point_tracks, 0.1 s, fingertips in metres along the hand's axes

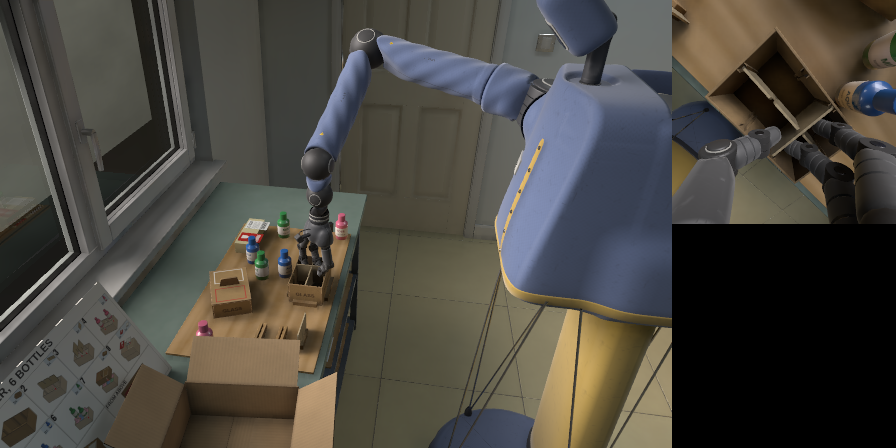R -56 139 1672, -4 85 53, -59 -45 67, 21, tips 0 -15 176, 15 46 178, -15 10 177. Base. Camera 1060, 1 -86 -52
0: (317.7, 235.3, 1.609)
1: (320.8, 270.8, 1.658)
2: (313.3, 264.1, 1.686)
3 thumb: (0.000, -0.015, 0.176)
4 index: (0.015, 0.046, 0.178)
5 middle: (-0.015, 0.010, 0.177)
base: (0.000, 0.000, 0.000)

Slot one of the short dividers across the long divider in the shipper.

0: (317.4, 235.6, 1.610)
1: (321.2, 271.6, 1.656)
2: (312.3, 263.8, 1.689)
3 thumb: (0.000, -0.019, 0.177)
4 index: (0.015, 0.047, 0.178)
5 middle: (-0.015, 0.017, 0.179)
